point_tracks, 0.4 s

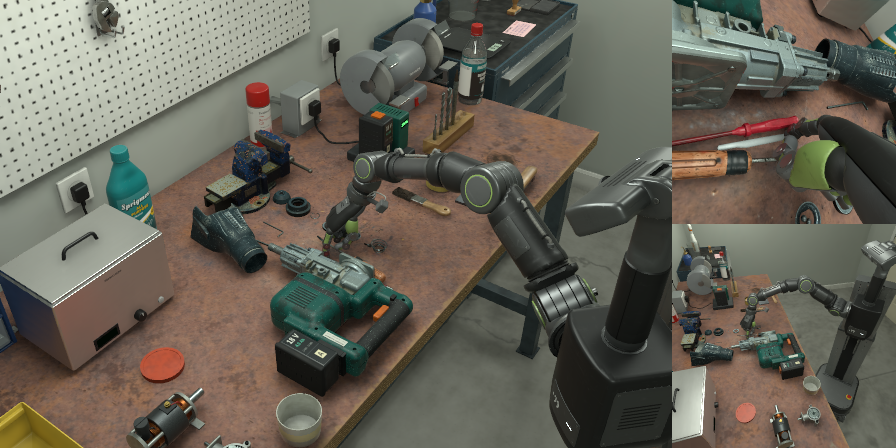R 29 52 1706, 28 76 59, -96 24 14, 0, tips 33 71 87, 30 104 107, 6 46 63, -12 43 58, -26 42 54. Camera 1095, -2 -80 -60
0: (333.0, 205.3, 1.635)
1: (351.9, 244.6, 1.704)
2: (343.6, 246.7, 1.707)
3: (0.033, 0.071, 0.087)
4: (0.030, 0.104, 0.107)
5: (0.006, 0.046, 0.063)
6: (-0.012, 0.043, 0.058)
7: (-0.026, 0.042, 0.054)

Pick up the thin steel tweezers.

0: (344.9, 212.6, 1.624)
1: (363.9, 251.8, 1.693)
2: (355.5, 253.9, 1.696)
3: (0.034, 0.070, 0.087)
5: (0.006, 0.046, 0.062)
6: (-0.012, 0.044, 0.058)
